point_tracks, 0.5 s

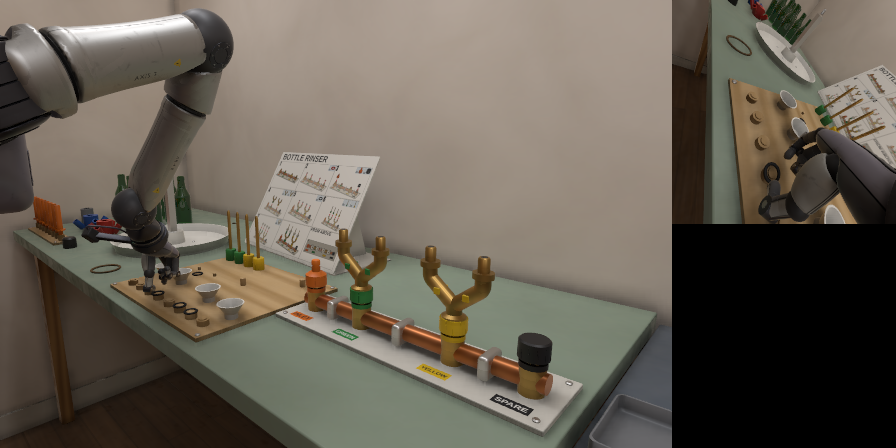R -347 127 884, -6 98 20, 13 -19 97, 20, tips 14 16 90, 14 62 92, 5 36 62, -8 34 55. Base. Camera 318, -1 -98 -20
0: (156.9, 228.1, 0.861)
1: (152.6, 291.2, 0.865)
2: (163.1, 284.5, 0.904)
3: (0.014, 0.016, 0.090)
4: (0.014, 0.062, 0.092)
5: (0.005, 0.036, 0.062)
6: (-0.008, 0.034, 0.055)
base: (0.000, 0.000, 0.000)

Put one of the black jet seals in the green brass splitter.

0: (165.0, 205.4, 0.890)
1: (163.3, 266.9, 0.893)
2: (169.5, 261.3, 0.933)
